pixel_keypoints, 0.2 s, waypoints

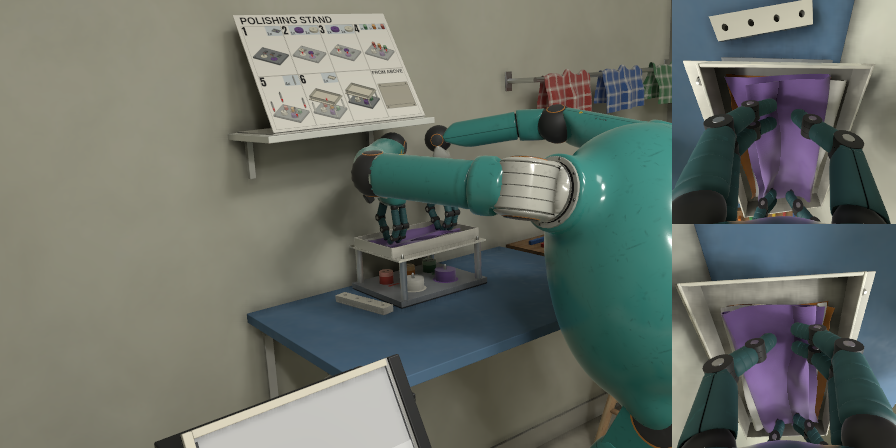R 288 3 1783, 8 97 21, 53 14 -84, 15, tips 0 -17 145, 12 15 146, -12 16 146. L 141 32 1693, 1 95 31, -51 -26 82, 15, tips 0 16 145, 12 -16 146, -12 -15 146. Base. Camera 558, -7 -97 -21

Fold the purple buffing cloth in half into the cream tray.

R601435502599499502610502498t500500500i500500500m500500500 L552449505550515498556519502t500500500i500500500m500500500 B500500500
